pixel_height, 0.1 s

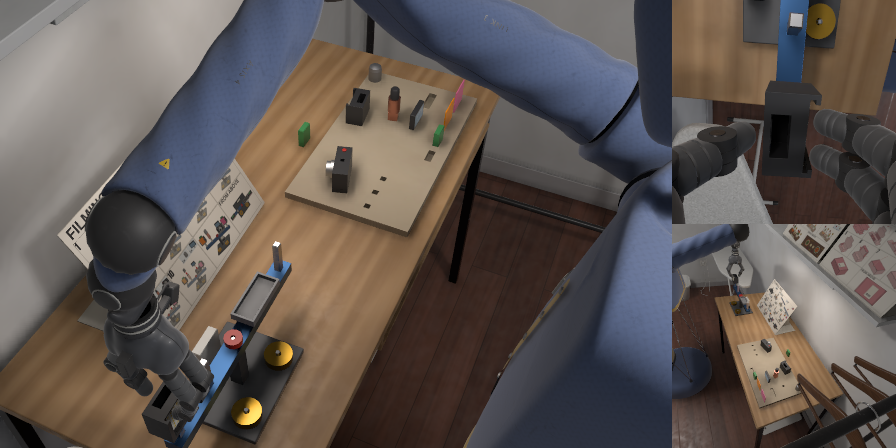R -240 918 525, 1 100 1, 93 -1 -38, 43, tips 0 -33 176, 15 32 178, -15 32 178. Base. Camera 1156, 0 73 68, 100 0 0

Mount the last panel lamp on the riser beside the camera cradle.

R166368268501501500504t500498500i500502500m500502500 B500500500
